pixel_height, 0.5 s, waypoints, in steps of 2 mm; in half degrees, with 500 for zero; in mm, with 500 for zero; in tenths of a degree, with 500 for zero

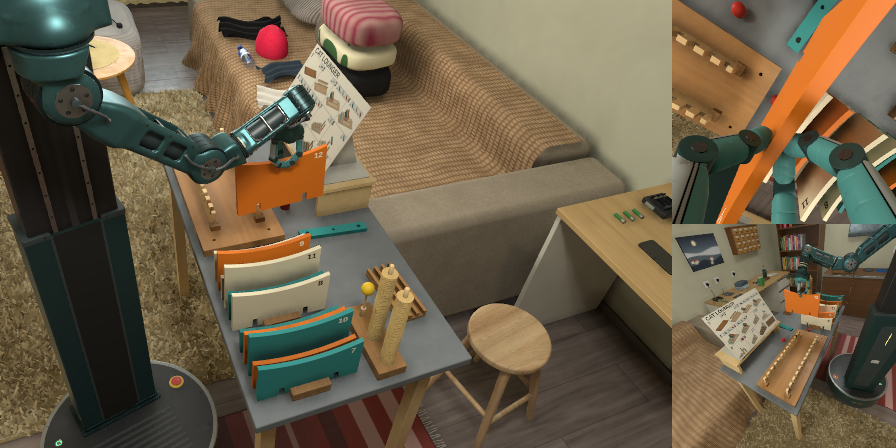R -34 932 1279, 2 100 4, 44 2 -90, 5, tips 0 -19 152, 5 3 151, -6 4 148. Base. Camera 2014, 8 66 75, 99 -11 0

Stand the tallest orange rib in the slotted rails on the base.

R236161506498505504501t500523487i477487481m516491488 B500500500
